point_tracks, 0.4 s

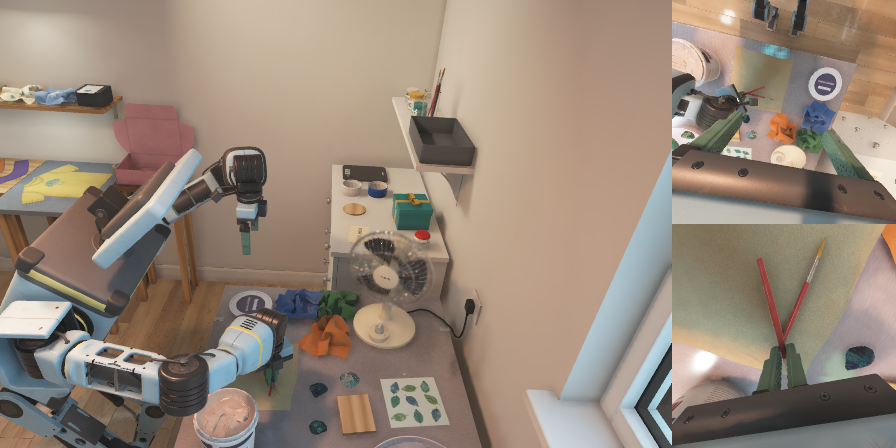R -182 436 1348, -6 86 51, 85 -22 47, 9. L -233 38 1307, -6 85 52, 3 -51 86, 110. Base. Camera 1129, 6 -85 -52
0: (269.9, 347.0, 1.287)
1: (265.6, 379.7, 1.342)
2: (275.0, 375.8, 1.355)
10: (248.3, 198.2, 1.245)
11: (253.9, 224.6, 1.363)
12: (245.2, 250.3, 1.252)
base: (0.000, 0.000, 0.000)

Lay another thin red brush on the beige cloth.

0: (268.9, 342.9, 1.300)
1: (264.6, 374.3, 1.359)
2: (273.9, 372.8, 1.365)
10: (248.3, 198.2, 1.246)
11: (253.9, 224.6, 1.363)
12: (245.2, 250.3, 1.252)
